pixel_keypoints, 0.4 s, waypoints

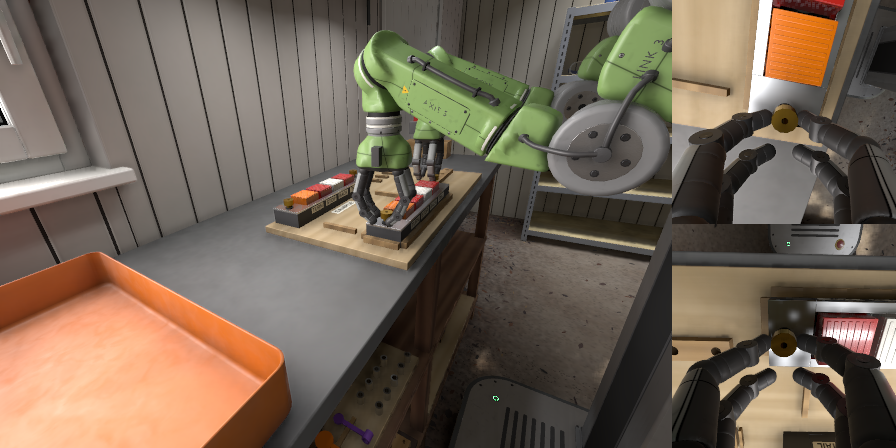R 246 -134 817, 6 91 40, -52 38 -77, 21, tips 19 -18 147, 18 19 147, -18 16 147, -18 -16 146. L 91 -17 577, 6 91 40, 91 12 -41, 20, tips 18 18 147, 18 -18 147, -18 -15 146, -18 17 146. Base. Camera 1152, -6 -91 -40

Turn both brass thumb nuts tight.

R595355507595422494589424521t500517493i500477490m500481491r500519491 L542390512547486510538481511t500483492i500522490m500519491r500480491 B500500500
